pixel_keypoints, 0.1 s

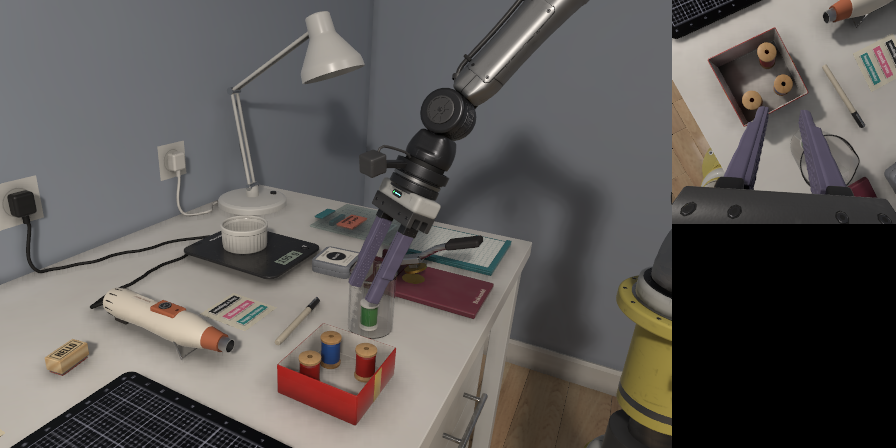R 40 80 674, -41 89 20, -46 -39 80, 33. Camera 432, 3 -93 -37

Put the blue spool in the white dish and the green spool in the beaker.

R570490494530623489514591494
